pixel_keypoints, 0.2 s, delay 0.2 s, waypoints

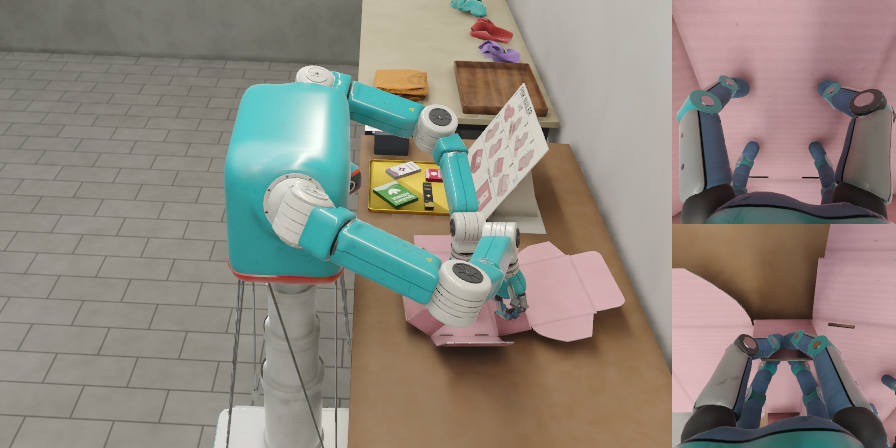R 394 200 1682, 23 80 56, -71 -25 66, 3, tips 0 -8 123, 8 0 123, 0 8 123, -8 0 123. L 289 184 1799, -3 83 55, 68 -39 62, 84, tips 0 49 123, 50 0 123, 0 -49 123, -49 0 123. Base. Camera 1174, 2 -83 -56

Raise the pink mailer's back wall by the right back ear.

R649568498660630499654626497t500511494i484500490m500484491r516500491 L623560506629606504606633506t500500500i487500502m500500500r501500501 B500500500
